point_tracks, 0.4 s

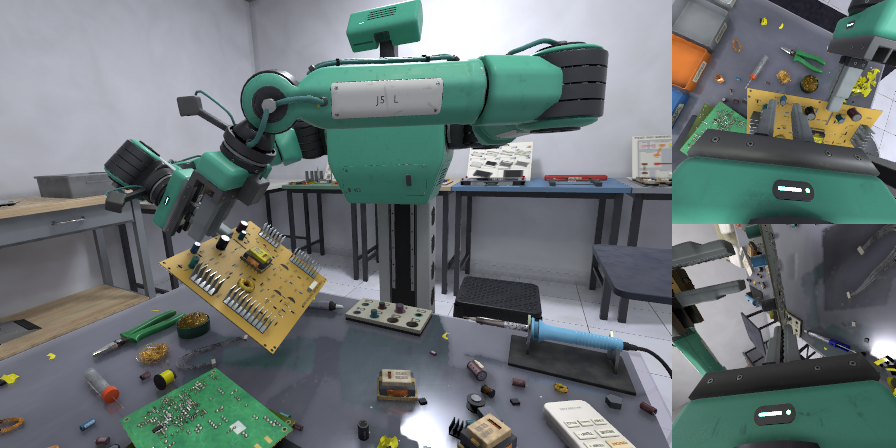R -196 18 588, 80 59 -10, -53 77 35, 2. L -190 6 491, -55 76 35, 26 -24 94, 22. Base. Camera 333, -5 -98 -21
0: (170.5, 193.1, 0.599)
1: (225.0, 228.6, 0.584)
2: (219.7, 238.4, 0.592)
10: (241.2, 158.9, 0.449)
11: (212.9, 224.0, 0.510)
12: (194.6, 231.2, 0.471)
base: (0.000, 0.000, 0.000)

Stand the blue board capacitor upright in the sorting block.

0: (170.2, 193.1, 0.600)
1: (224.5, 228.6, 0.584)
2: (219.8, 237.4, 0.591)
10: (234.4, 171.8, 0.455)
11: (207.8, 235.0, 0.516)
12: (189.3, 243.1, 0.477)
